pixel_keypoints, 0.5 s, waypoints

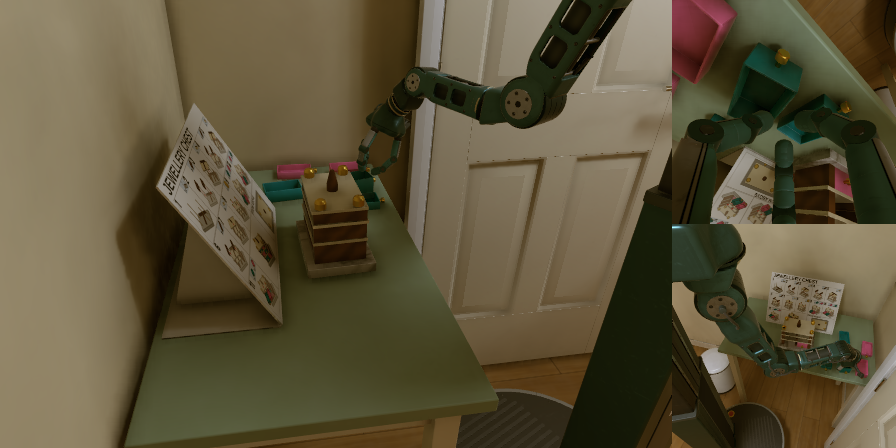R 78 -143 1179, -39 87 32, 35 46 -82, 24, tips 0 -20 152, 18 10 152, -17 10 152. Base. Camera 1331, -1 -87 -49

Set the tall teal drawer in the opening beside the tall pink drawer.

R550368516527430513533437518t500500500i500500500m500500500 B500500500
